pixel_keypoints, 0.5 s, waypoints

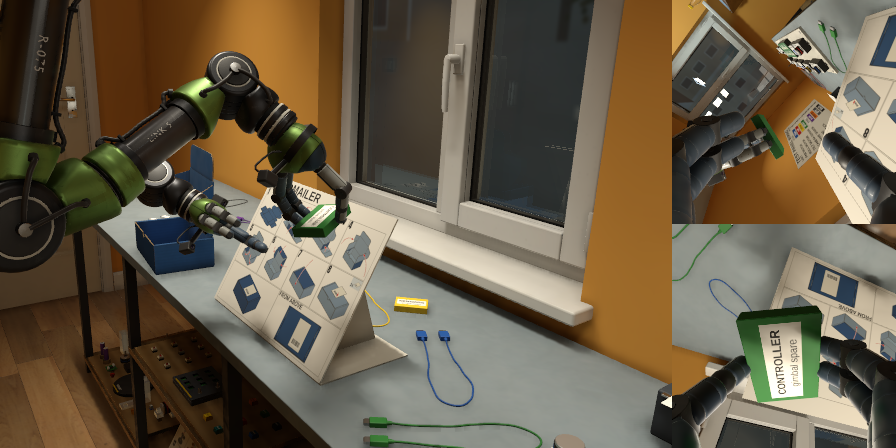R -25 -14 936, 30 80 52, -86 -2 51, 52, tips 0 -35 145, 12 34 147, -12 34 146. L -157 23 1051, 67 32 -67, 53 43 73, 64, tips 0 41 145, 12 -40 147, -12 -40 146. Base. Camera 533, 2 -96 -28

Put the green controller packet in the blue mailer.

R458384499499485504468484496t500514497i500486498m500488498 L373486499423532497395504501t500500500m500500500 B500504560
